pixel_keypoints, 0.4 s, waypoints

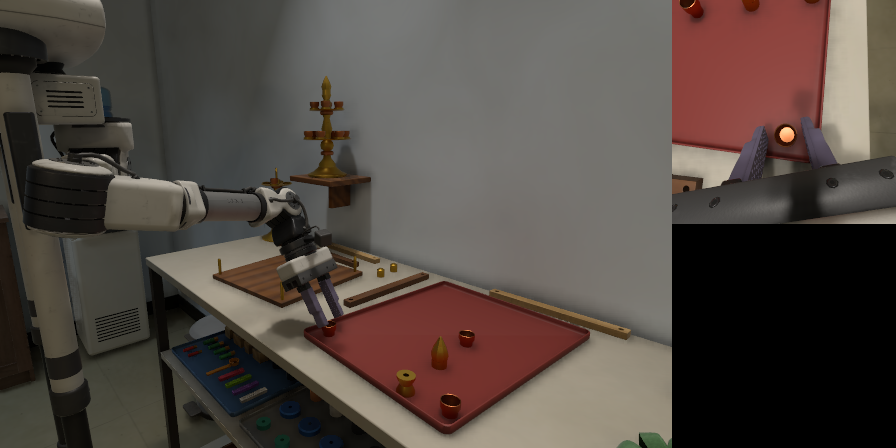R -13 171 788, 42 90 -9, -57 19 -80, 40. Base. Camera 387, -1 -97 -22

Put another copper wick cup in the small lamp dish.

R467560505 B500500500
